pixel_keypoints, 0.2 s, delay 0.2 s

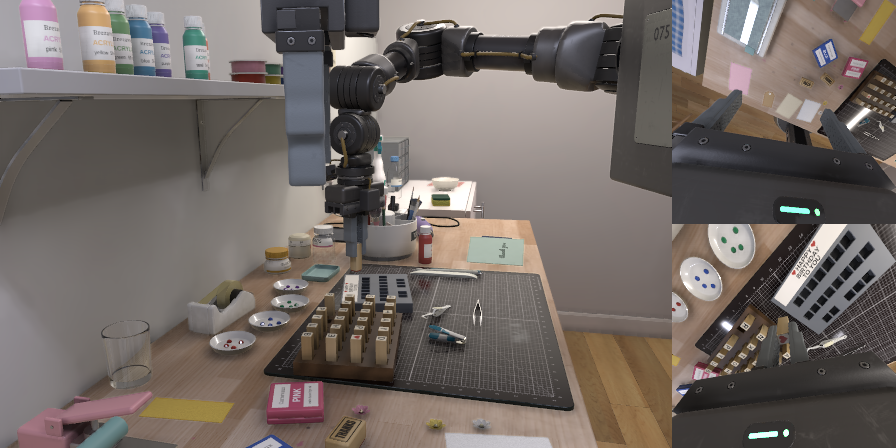R 37 46 1010, 2 98 21, 70 -16 70, 14. L -16 -47 376, 2 98 22, 2 -22 98, 110. Base. Camera 1106, -2 -98 -22

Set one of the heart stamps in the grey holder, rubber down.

R526442530520536541535536518 L470127501
